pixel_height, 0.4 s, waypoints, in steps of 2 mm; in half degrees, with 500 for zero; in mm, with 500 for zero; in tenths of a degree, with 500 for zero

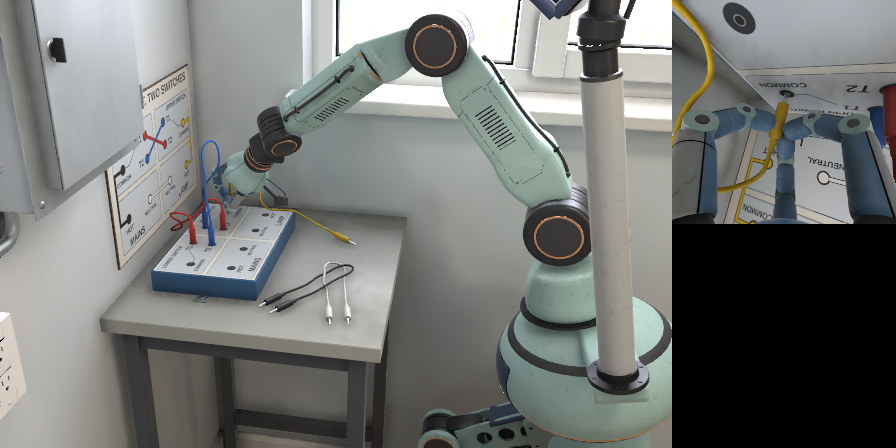R -225 592 1379, -49 74 45, -78 -14 -61, 7, tips 0 -17 133, 5 6 130, -7 6 130. Base. Camera 1465, 1 43 90, 100 -1 0

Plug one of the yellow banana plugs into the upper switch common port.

R226200435499497496493t500511493i495494495m506494495 B500500500
